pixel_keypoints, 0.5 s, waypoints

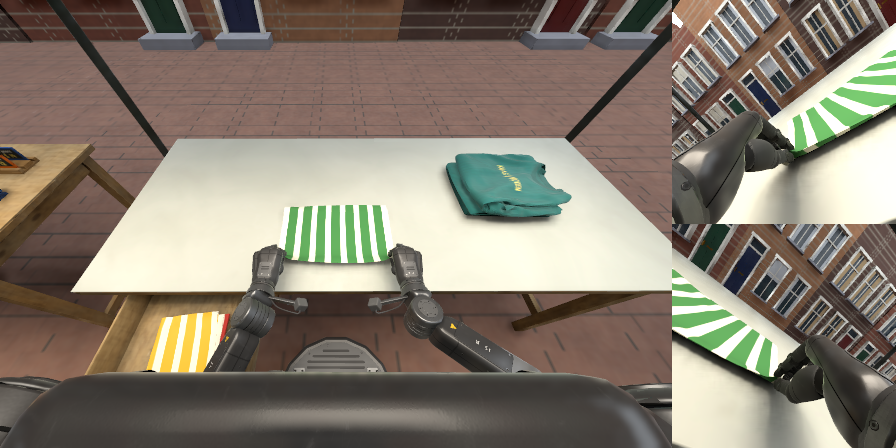R 174 100 688, -1 0 100, 0 -100 0, 0, tips 15 38 125, 22 51 126, 3 53 126, -13 50 122, -28 52 110. L -167 101 687, 0 -1 100, 0 100 1, 0, tips 15 -43 126, 23 -54 127, 2 -50 126, -13 -50 122, -28 -52 110. Base. Head 0 54. Camera 1445, 0 -59 -81

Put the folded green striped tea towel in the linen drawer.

R567558500555560500555534500t500485499i499520500m501517499r500520500l501521499 L434558500445560500445535500t500520499i498483498m502480499r501479499l500480500 B500500500 E499500
